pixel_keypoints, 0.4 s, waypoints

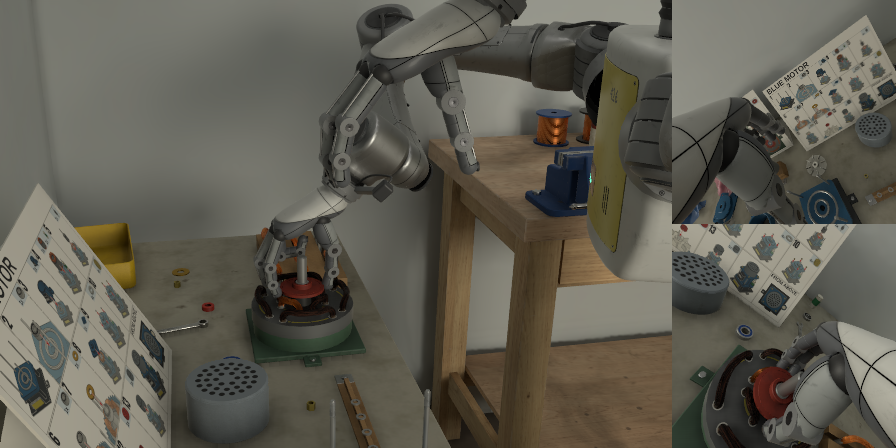R -52 88 1147, -1 94 35, -98 6 -18, 60, tips 12 11 134, 26 88 136, 7 87 135, -11 44 69. L 59 -55 693, 0 94 35, 97 -8 22, 104, tips 9 10 133, 25 -112 135, 6 -113 135, -11 -113 131. Base. Camera 566, 0 -94 -35

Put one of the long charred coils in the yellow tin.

R464457495486570494442574496t501513500i499493499m500494499r500500496 L569202500629400500498414500 B500500500
